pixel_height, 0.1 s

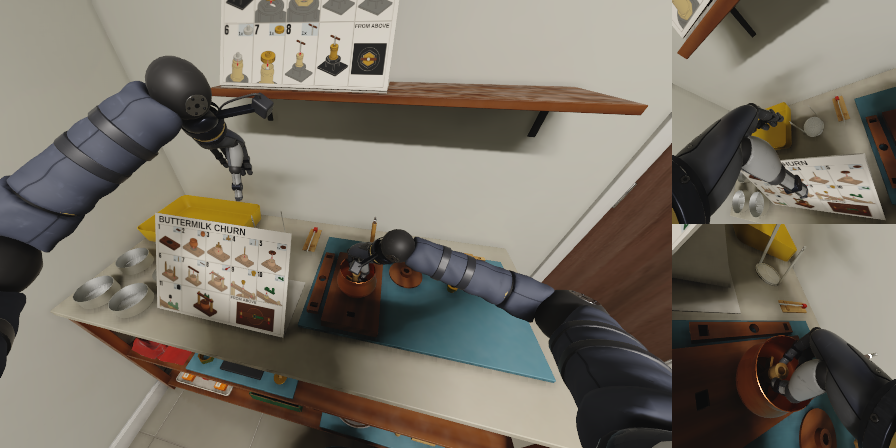R 64 541 433, -1 100 1, -56 -1 83, 10, tips 16 30 124, 16 65 126, 6 45 63, -10 43 56, -22 41 51. L -210 243 454, 0 100 0, 15 0 -99, 96, tips 15 12 123, 21 -106 124, 4 -106 125, -13 -107 122, -28 -104 102. Base. Camera 648, 0 63 78, 100 0 0

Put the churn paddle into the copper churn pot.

R356272107500500500505t499497500i500504500m500500500r500499500l501500500 L242181405 B500500500
